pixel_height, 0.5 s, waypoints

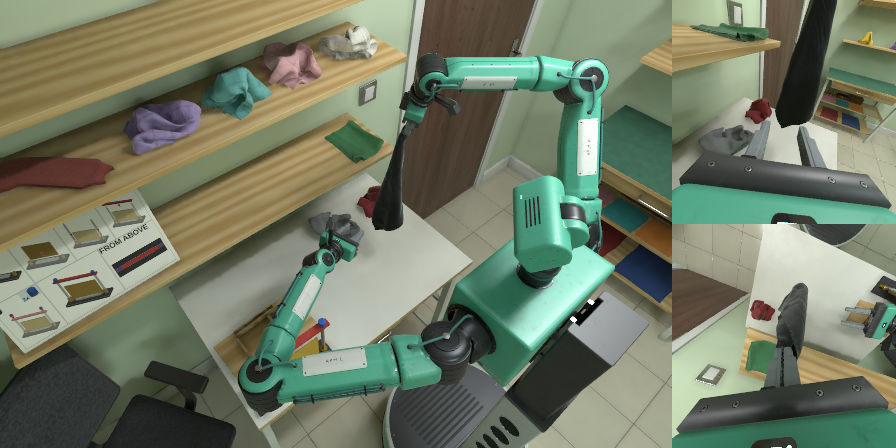R 198 792 994, -14 97 19, -36 13 -92, 2. L 47 1078 852, 50 31 81, 85 1 -53, 40. Base. Camera 1405, -1 77 63, 100 1 0

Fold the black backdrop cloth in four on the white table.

R406129610496508498498 L353230327 B500500500
